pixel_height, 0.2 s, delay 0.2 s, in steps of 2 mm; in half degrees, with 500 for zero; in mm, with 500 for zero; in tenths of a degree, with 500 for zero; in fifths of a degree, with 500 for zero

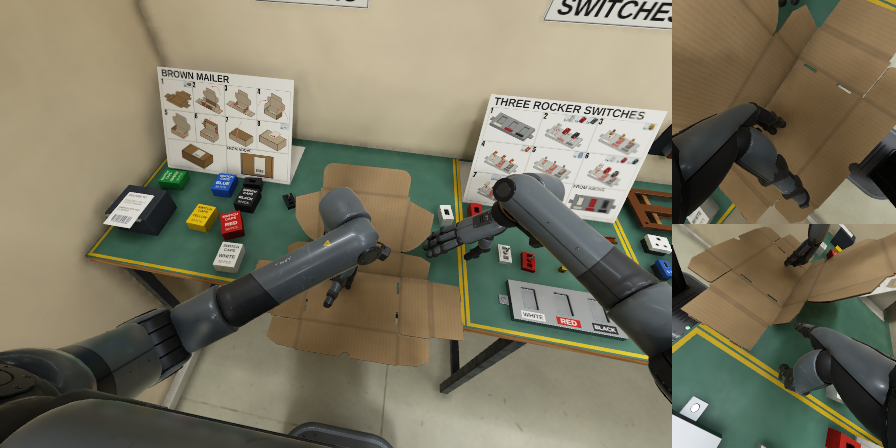R 331 643 403, 25 97 -7, -95 26 19, 76, tips 21 57 116, 34 145 94, 6 153 102, -22 144 97. L 2 623 301, -30 77 -56, -30 -63 -71, 96, tips 17 10 123, 29 -104 124, 6 -105 125, -18 -104 121. Base. Head 10 52. Camera 1515, 0 79 62, 100 0 0

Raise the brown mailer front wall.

R467262430485515501499t500500500i500501499m500500501r500500500 L338290434494500504500t500499500i500500500m500500500r500500500
